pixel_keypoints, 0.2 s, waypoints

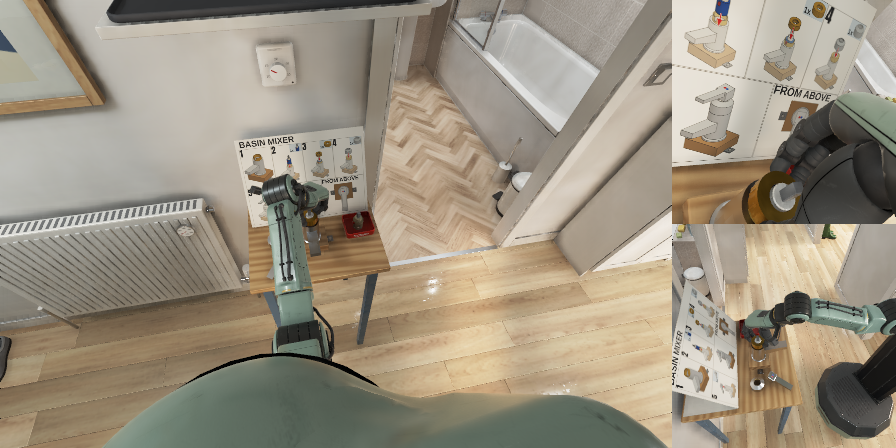R -81 -27 979, -1 60 80, 51 -69 52, 42, tips 19 26 149, 31 87 150, 8 86 150, -13 50 70. Camera 1758, 0 -61 -80

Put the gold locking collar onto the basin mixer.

R470445501467492508478479494t502512498i499494499m500495498r500501498
